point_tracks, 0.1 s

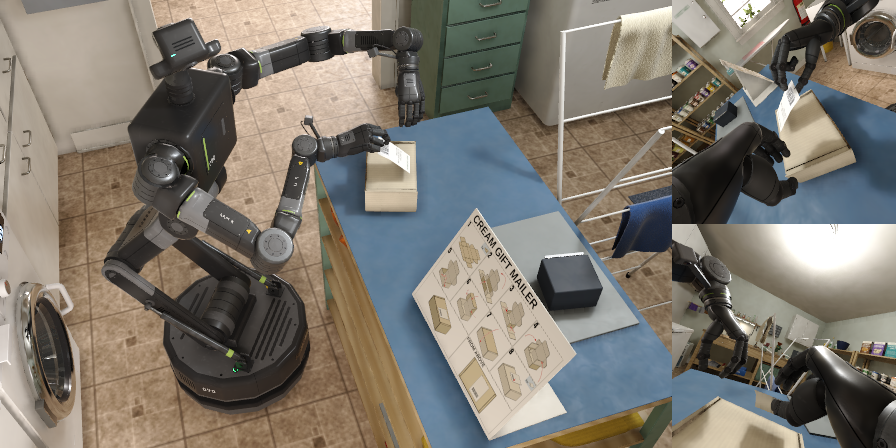R 123 -225 1882, 74 16 66, 64 -49 -59, 18, tips 14 28 125, 24 61 126, 6 61 126, -10 40 66, -21 39 60. L 194 -311 2000, -2 71 71, -8 -71 70, 30, tips 15 -24 124, 21 -69 126, 4 -69 126, -12 -70 122, -27 -72 109. Base. Camera 1412, -4 -68 -73
0: (348.0, 130.5, 1.804)
1: (374.9, 145.2, 1.893)
2: (384.2, 137.4, 1.871)
3: (0.014, 0.028, 0.125)
4: (0.024, 0.061, 0.126)
5: (0.006, 0.061, 0.126)
6: (-0.010, 0.040, 0.066)
7: (-0.021, 0.039, 0.060)
10: (404.9, 82.2, 1.915)
11: (400.0, 112.0, 2.017)
12: (402.5, 122.2, 1.982)
13: (0.015, -0.024, 0.124)
14: (0.021, -0.069, 0.126)
15: (0.004, -0.069, 0.126)
16: (-0.012, -0.070, 0.122)
17: (-0.027, -0.072, 0.109)
base: (0.000, 0.000, 0.000)

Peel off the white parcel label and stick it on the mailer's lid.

0: (347.9, 130.5, 1.803)
1: (375.1, 145.0, 1.893)
2: (383.8, 137.6, 1.871)
3: (0.014, 0.031, 0.125)
7: (-0.021, 0.040, 0.059)
10: (404.9, 82.3, 1.915)
11: (400.0, 112.0, 2.017)
12: (402.5, 122.3, 1.982)
14: (0.021, -0.070, 0.126)
